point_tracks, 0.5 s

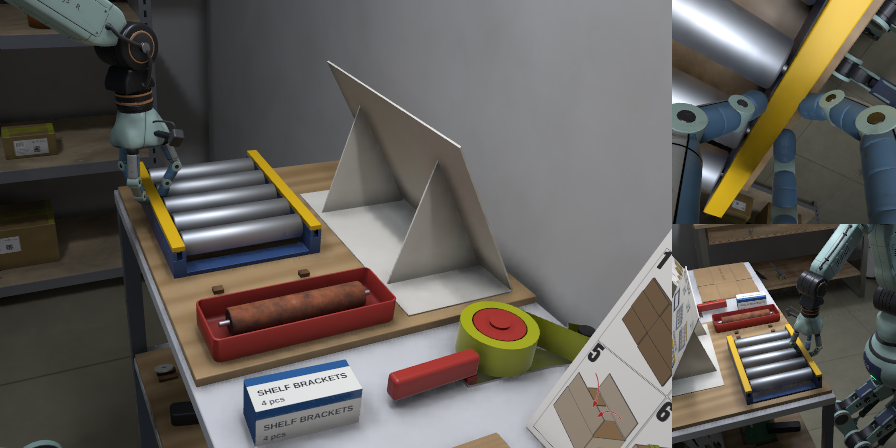R -324 -54 1148, 1 90 44, -90 20 -38, 25, tips 0 -22 147, 16 11 146, -17 10 145. Base. Camera 596, 7 -88 -48
0: (137.4, 124.5, 1.095)
1: (160.5, 189.1, 1.157)
2: (134.2, 193.8, 1.140)
3: (0.000, -0.022, 0.147)
4: (0.016, 0.011, 0.146)
5: (-0.017, 0.010, 0.145)
base: (0.000, 0.000, 0.000)

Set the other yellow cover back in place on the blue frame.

0: (137.4, 124.8, 1.096)
1: (164.6, 188.7, 1.160)
2: (129.9, 194.9, 1.137)
3: (0.000, -0.027, 0.147)
4: (0.023, 0.014, 0.147)
5: (-0.025, 0.014, 0.147)
